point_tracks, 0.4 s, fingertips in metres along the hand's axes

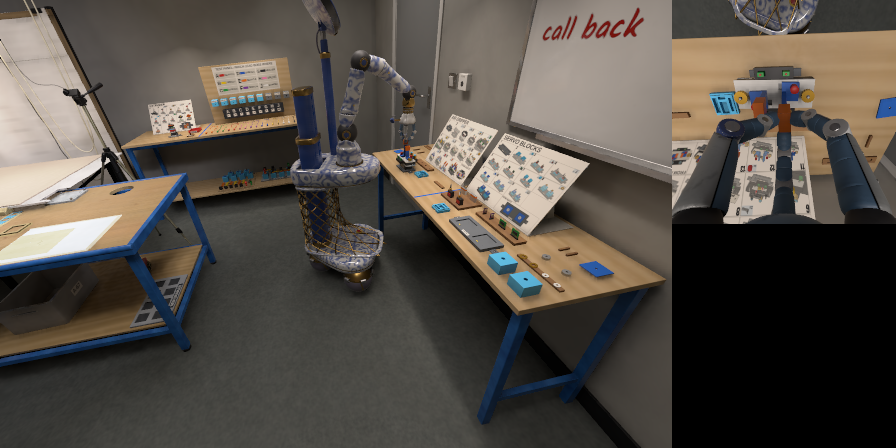R 411 -494 1664, 7 84 54, 38 -53 76, 14, tips 0 -14 147, 13 7 147, -13 8 146. Base. Camera 1392, -9 -84 -53
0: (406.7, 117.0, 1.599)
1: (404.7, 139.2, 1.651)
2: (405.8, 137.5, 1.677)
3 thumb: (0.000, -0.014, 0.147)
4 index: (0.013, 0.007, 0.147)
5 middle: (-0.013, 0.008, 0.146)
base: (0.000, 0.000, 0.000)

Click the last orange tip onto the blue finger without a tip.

0: (408.3, 118.0, 1.603)
1: (405.5, 139.8, 1.660)
2: (406.3, 138.9, 1.675)
3 thumb: (0.001, -0.002, 0.141)
4 index: (0.000, -0.004, 0.138)
5 middle: (-0.003, 0.001, 0.140)
